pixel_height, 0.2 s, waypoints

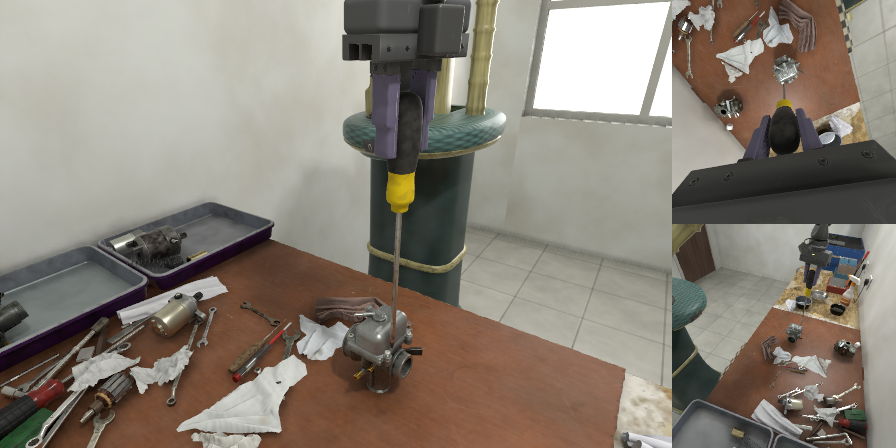R 61 86 384, -2 100 2, 79 0 61, 33. Camera 437, -1 41 91, 100 3 0

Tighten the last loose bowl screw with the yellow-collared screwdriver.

R397141351501447499490
